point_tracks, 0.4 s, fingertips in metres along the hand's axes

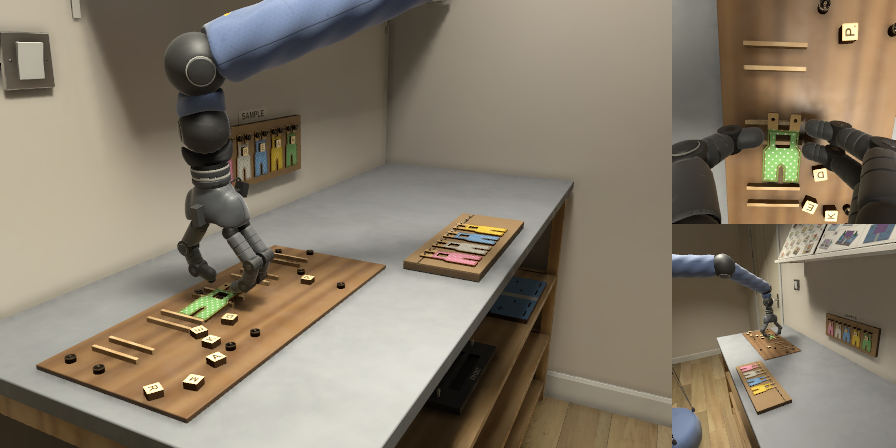R -182 99 1013, 6 92 39, 87 14 -47, 46, tips 0 -35 159, 15 33 160, -15 33 160. Base. Camera 418, 1 -96 -28
0: (216.0, 215.5, 0.967)
1: (210.4, 278.5, 1.029)
2: (241.2, 286.0, 0.998)
3 thumb: (0.000, -0.035, 0.159)
4 index: (0.015, 0.033, 0.160)
5 middle: (-0.015, 0.033, 0.160)
base: (0.000, 0.000, 0.000)

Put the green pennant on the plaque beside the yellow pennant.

0: (215.6, 224.3, 0.970)
1: (210.1, 286.6, 1.032)
2: (240.3, 294.2, 1.001)
3 thumb: (0.000, -0.034, 0.159)
4 index: (0.015, 0.031, 0.160)
5 middle: (-0.015, 0.031, 0.160)
